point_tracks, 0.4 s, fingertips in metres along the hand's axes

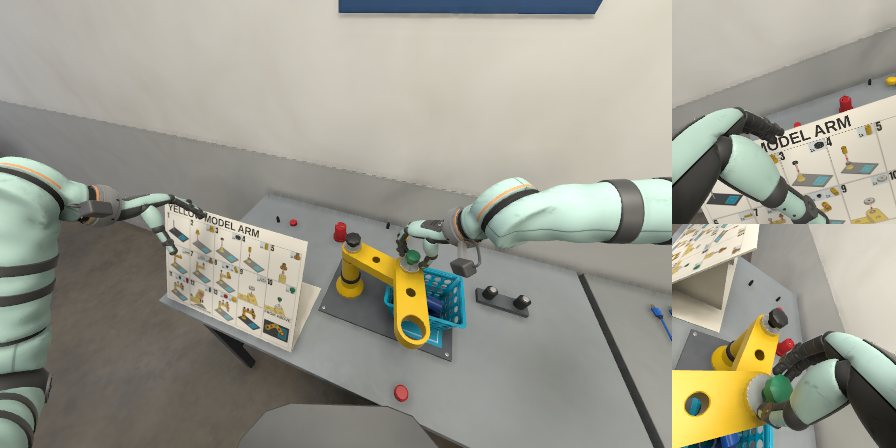R 158 68 459, 1 73 69, -61 -54 58, 32, tips 13 17 105, 20 61 106, 5 62 106. L -297 13 449, 42 68 60, -11 69 -71, 81, tips 13 10 103, 18 -89 104, 3 -90 105. Base. Head 2 40. Camera 631, 0 -72 -70
0: (428.1, 211.6, 0.377)
1: (422.7, 264.2, 0.444)
2: (402.4, 248.5, 0.474)
3 thumb: (0.013, 0.017, 0.105)
4 index: (0.020, 0.061, 0.106)
5 middle: (0.005, 0.062, 0.106)
10: (128.7, 182.2, 0.377)
11: (170.9, 249.1, 0.413)
12: (200.4, 212.9, 0.485)
13 thumb: (0.013, 0.010, 0.103)
14 index: (0.018, -0.089, 0.104)
15 middle: (0.003, -0.090, 0.105)
base: (0.000, 0.000, 0.000)
head: (0.027, 0.699)

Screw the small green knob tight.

0: (429.9, 210.8, 0.376)
1: (426.0, 257.2, 0.456)
2: (400.1, 253.3, 0.463)
10: (128.8, 182.2, 0.377)
11: (171.0, 249.1, 0.413)
12: (200.5, 212.9, 0.485)
